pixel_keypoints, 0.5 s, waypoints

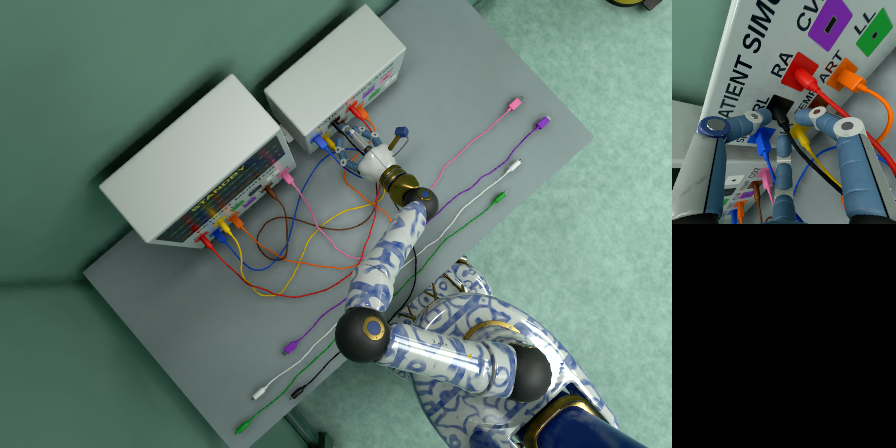R 24 -208 1174, -62 -67 42, 24 34 91, 29, tips 0 -23 146, 19 11 146, -19 11 146. Base. Camera 1274, 0 -8 -100

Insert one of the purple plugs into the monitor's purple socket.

R553445487516387485520404491t500501500i501500501m499500501 B500500500
